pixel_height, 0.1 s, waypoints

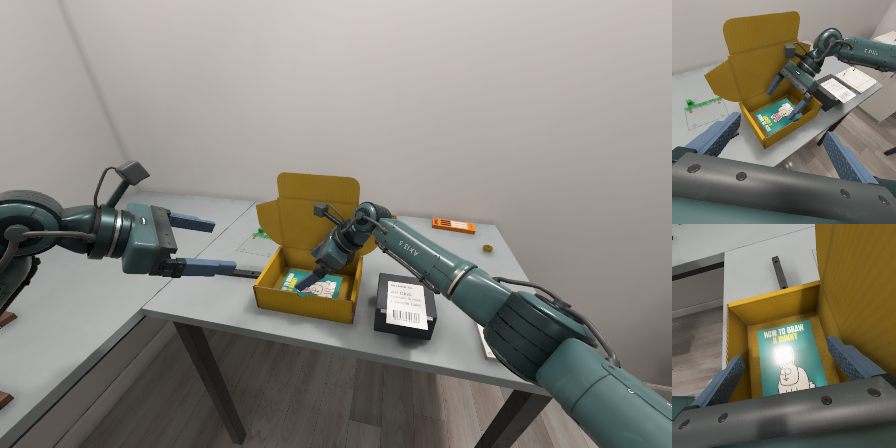R -65 411 475, -66 74 15, 21 -1 98, 110. L -201 253 349, 65 53 54, 57 12 -81, 110. Base. Head 9 31. Camera 490, 0 52 86, 100 0 0

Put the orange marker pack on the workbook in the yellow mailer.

R308264087500500500500 L214240245500500500500
